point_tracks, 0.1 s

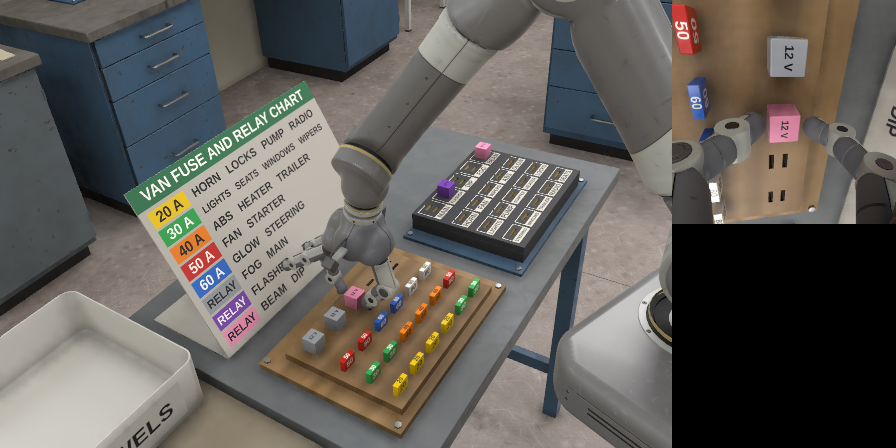R 33 115 1156, -5 75 66, -82 -41 41, 33, tips 0 -29 175, 30 125 157, 0 28 178, -30 123 158. Camera 799, -9 -81 -58
0: (358.8, 238.6, 1.077)
1: (367.0, 296.7, 1.145)
2: (341.3, 282.8, 1.167)
3: (0.000, -0.029, 0.175)
4: (0.030, 0.125, 0.157)
5: (0.000, 0.028, 0.178)
6: (-0.030, 0.123, 0.158)

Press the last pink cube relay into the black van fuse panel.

0: (358.9, 238.7, 1.077)
1: (366.4, 296.5, 1.146)
2: (341.7, 283.1, 1.167)
3: (0.000, -0.026, 0.176)
5: (0.000, 0.023, 0.178)
6: (-0.030, 0.125, 0.157)
